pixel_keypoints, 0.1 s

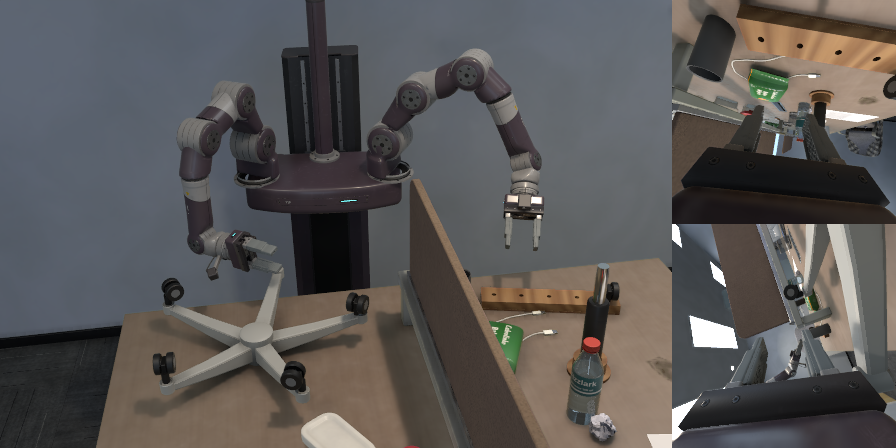R -155 87 1889, 86 21 -47, 16 76 63, 50. L 455 48 1874, -13 93 -35, 98 7 -19, 55. Base. Camera 1146, -5 -87 -49

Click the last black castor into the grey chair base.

R379539497419534505423564506 L707469502722537502691535501 B500500500
